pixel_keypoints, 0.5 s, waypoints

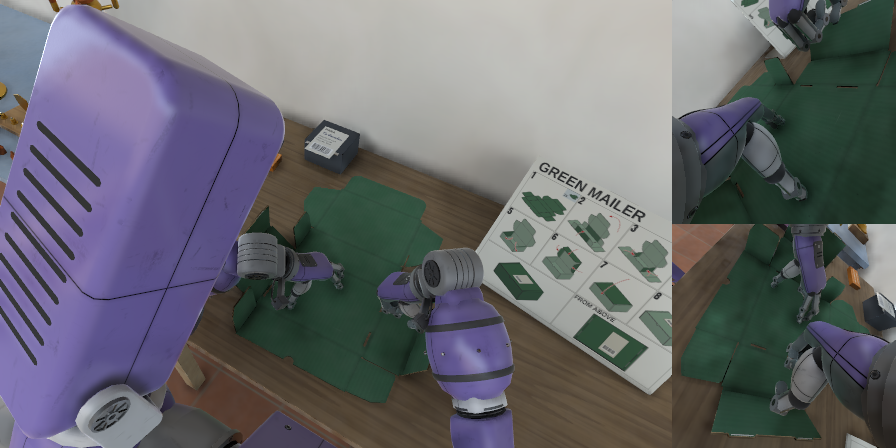R 126 188 791, 19 74 65, -72 -34 60, 5, tips 16 19 106, 20 36 72, 6 44 75, -10 40 66. L -44 149 878, -4 62 78, -87 37 -33, 96, tips 15 12 122, 24 -104 125, 6 -106 125, -10 -40 66. Base. Camera 788, 6 -63 -77

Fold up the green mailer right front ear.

R562647414559703438550689436t500499500i500500501m500500500r500500500 L479561512456621510499591509t500496501i500498499m501508502r500500500 B500500500
